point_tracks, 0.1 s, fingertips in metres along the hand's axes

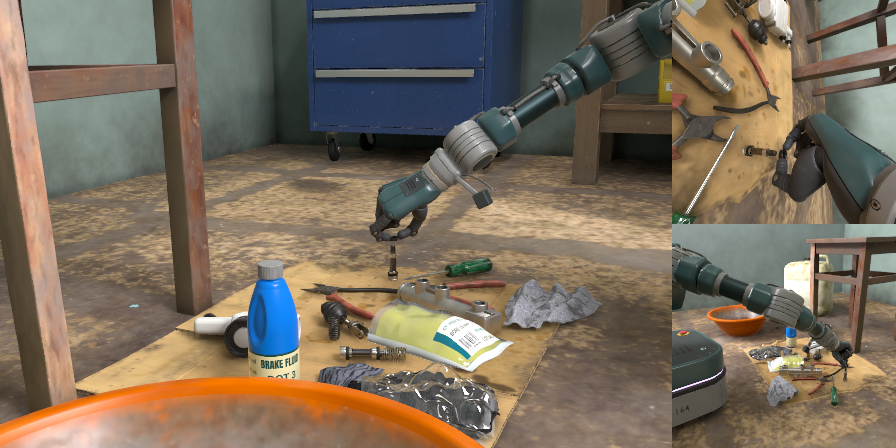R 102 28 1321, -19 71 68, -92 11 -37, 6, tips 18 32 106, 18 61 108, 6 44 67, -10 42 60, -22 41 54. Camera 424, -2 -97 -24
0: (407.5, 190.2, 1.239)
1: (397.0, 237.5, 1.325)
2: (384.5, 239.2, 1.316)
3 thumb: (0.018, 0.032, 0.106)
4 index: (0.018, 0.061, 0.108)
5 middle: (0.006, 0.044, 0.067)
6 ring: (-0.010, 0.042, 0.060)
7 little: (-0.022, 0.041, 0.054)

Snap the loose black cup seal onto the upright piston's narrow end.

0: (408.1, 191.9, 1.239)
1: (396.3, 239.3, 1.325)
2: (384.9, 240.7, 1.316)
3 thumb: (0.018, 0.033, 0.105)
4 index: (0.018, 0.058, 0.107)
5 middle: (0.006, 0.044, 0.066)
6 ring: (-0.010, 0.042, 0.059)
7 little: (-0.021, 0.041, 0.054)
